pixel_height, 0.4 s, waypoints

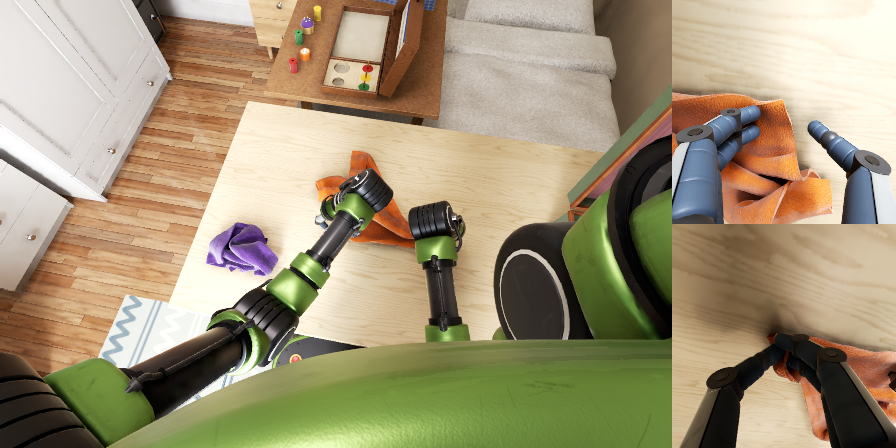R 240 801 301, -8 99 11, -97 -5 -23, 0, tips 0 -8 145, 12 -1 146, -12 5 147. L 9 823 349, 3 100 0, -99 3 13, 50, tips 0 34 145, 12 -33 147, -12 -33 147. Base. Head -15 66. Camera 850, 0 91 40, 100 0 0

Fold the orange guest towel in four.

R424241047499501501500t500528482i500479487m500476487 L339229017500500500501i500500500m500500500 B500500500
